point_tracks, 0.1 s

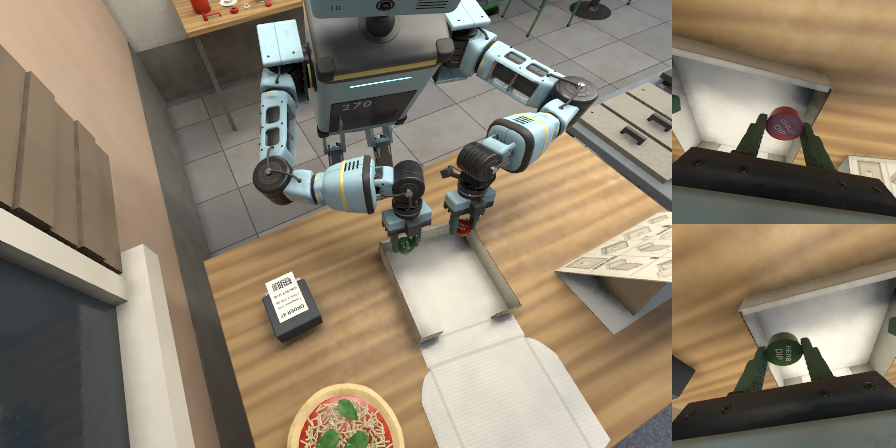R 184 54 809, 13 71 69, 96 -27 10, 47. L 344 8 828, 11 71 69, 96 -27 12, 46. Base. Camera 835, -4 -52 -86
0: (405.6, 210.1, 0.726)
1: (392.5, 246.9, 0.806)
2: (415.9, 240.0, 0.812)
10: (470.0, 191.4, 0.744)
11: (472.5, 222.7, 0.831)
12: (450.3, 229.3, 0.824)
base: (0.000, 0.000, 0.000)

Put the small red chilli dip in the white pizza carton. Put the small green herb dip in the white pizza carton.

0: (403.5, 218.2, 0.759)
1: (391.9, 252.6, 0.839)
2: (412.8, 246.4, 0.845)
10: (466.2, 200.3, 0.778)
11: (468.2, 229.7, 0.865)
12: (448.4, 235.6, 0.858)
